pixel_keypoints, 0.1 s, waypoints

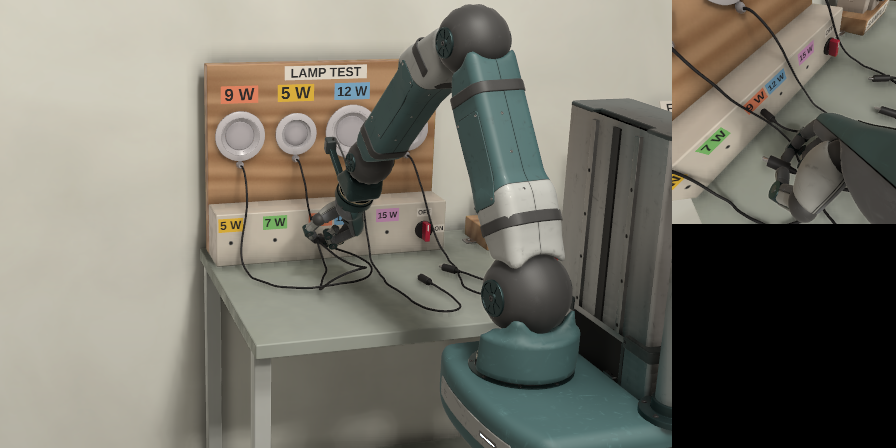R -45 31 1912, -78 51 36, 57 36 74, 1, tips 17 37 105, 19 60 108, 7 45 63. Base. Camera 1444, 2 -96 -29

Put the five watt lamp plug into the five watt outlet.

R506474503449519505455525503t504520487i504481486m500500500 B500500500
